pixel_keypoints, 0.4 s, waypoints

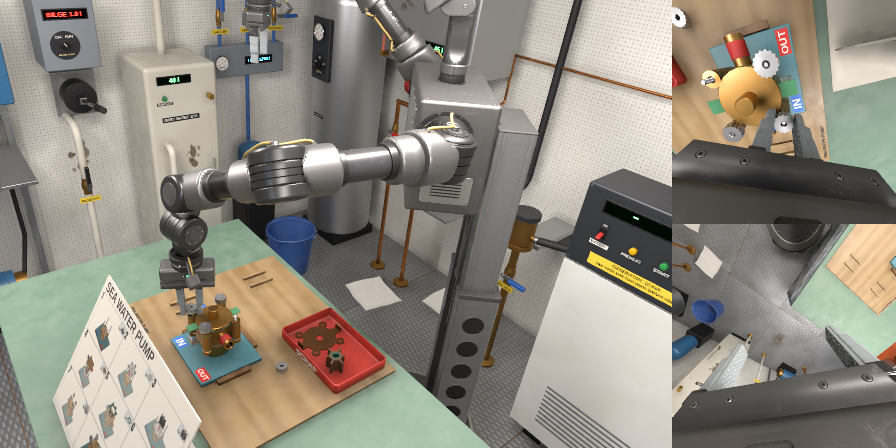R -221 -490 1521, -7 86 51, -9 50 -86, 110. L -321 187 1173, -6 86 51, -99 3 -17, 24. Base. Camera 909, 7 -86 -51

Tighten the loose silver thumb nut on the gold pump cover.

R423179501 L352558502353621510358627493 B500500500
